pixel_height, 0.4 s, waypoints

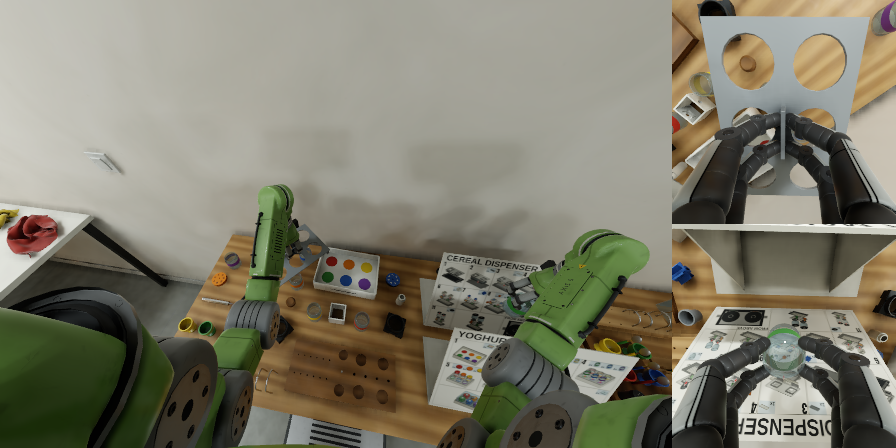R 535 625 238, 0 100 0, -99 0 11, 30, tips 19 -22 146, 18 24 147, -18 24 147, -18 -24 147. L -164 675 439, 0 100 0, -64 0 77, 0, tips 18 6 146, 18 -9 146, -18 -9 146, -18 7 146. Base. Camera 876, 0 77 64, 100 0 0

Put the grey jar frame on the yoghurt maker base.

R525300251500500500485t500510497i500482494m500482494r500519494 L324250194499551499500t500487493i500520490m500519491r500482490 B500500500
